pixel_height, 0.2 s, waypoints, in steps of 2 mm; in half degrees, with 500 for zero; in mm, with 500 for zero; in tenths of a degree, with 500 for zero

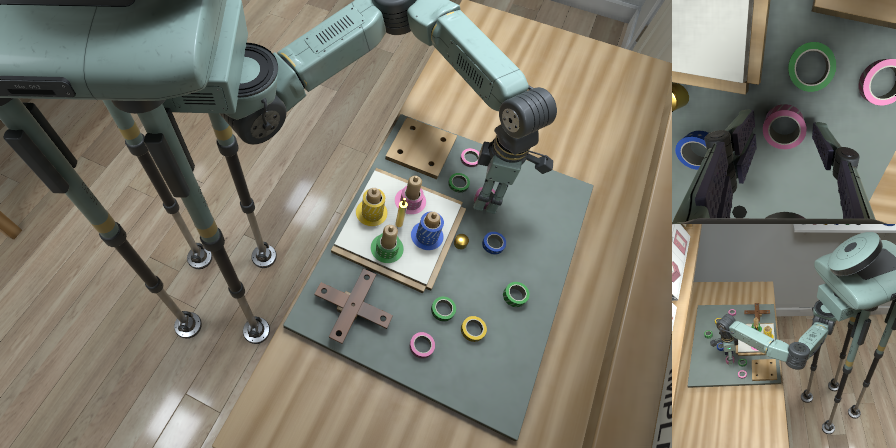R 319 907 572, 0 100 0, 29 0 96, 58. Base. Camera 1819, 0 88 48, 100 0 0

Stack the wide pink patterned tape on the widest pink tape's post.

R486194449 B500500500
